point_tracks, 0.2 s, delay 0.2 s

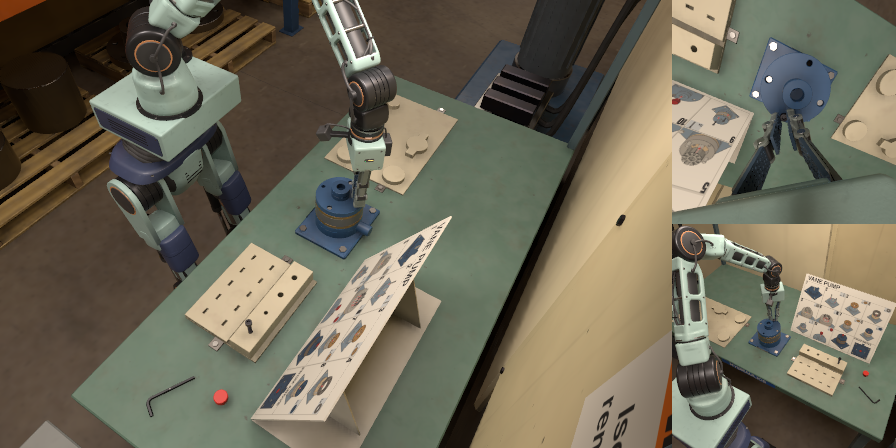R 50 -62 1076, -4 62 78, -13 -78 61, 12. Base. Camera 924, 4 -62 -78
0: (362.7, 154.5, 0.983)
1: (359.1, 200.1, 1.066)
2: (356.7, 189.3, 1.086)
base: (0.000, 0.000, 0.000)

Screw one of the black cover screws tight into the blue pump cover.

0: (362.6, 154.7, 0.982)
1: (358.9, 201.9, 1.063)
2: (356.8, 187.6, 1.089)
